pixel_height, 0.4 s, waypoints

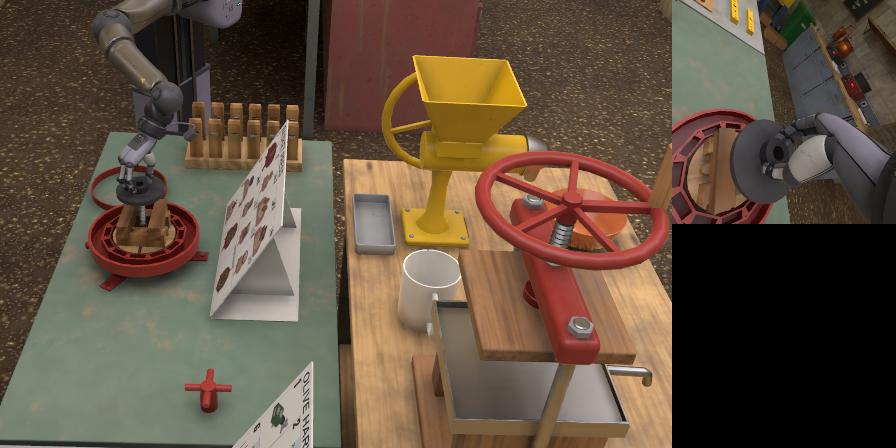R -372 1019 1454, 0 100 0, -69 0 -72, 30, tips 13 17 105, 20 59 105, 6 60 106, -8 36 47. Base. Camera 1225, 4 60 80, 100 -6 0

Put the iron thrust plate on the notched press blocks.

R140203152501500500486t502528491i498486496m499484493r500500500 B500500500
